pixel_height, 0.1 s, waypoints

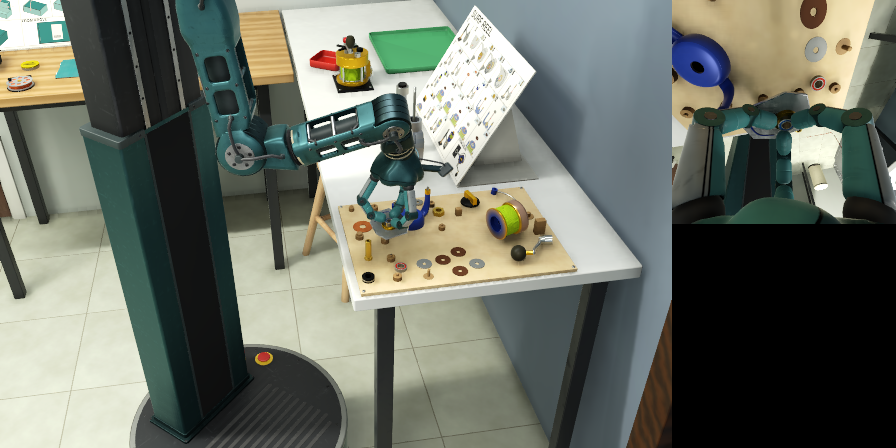R 78 810 1154, -13 98 -14, -46 -19 -87, 18, tips 0 -18 135, 16 9 136, -14 8 135. Base. Camera 883, -2 57 82, 100 3 0

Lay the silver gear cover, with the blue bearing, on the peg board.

R406226058497525502485t500508495i490495494m508496495 B500500500
